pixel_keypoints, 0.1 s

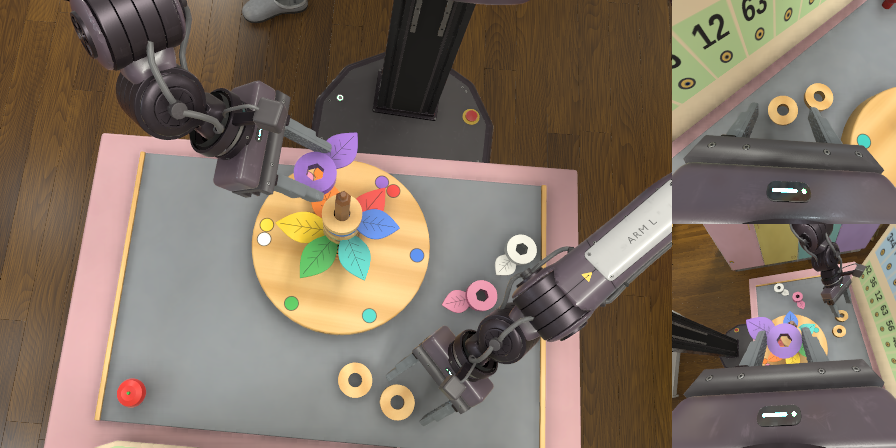R -25 -63 713, 67 27 70, -15 96 -23, 50. L 116 263 936, -55 57 61, -60 -77 18, 73. Base. Camera 1044, 0 -24 -97

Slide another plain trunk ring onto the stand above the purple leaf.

R422385492503400493497472495 L626703500 B500500500
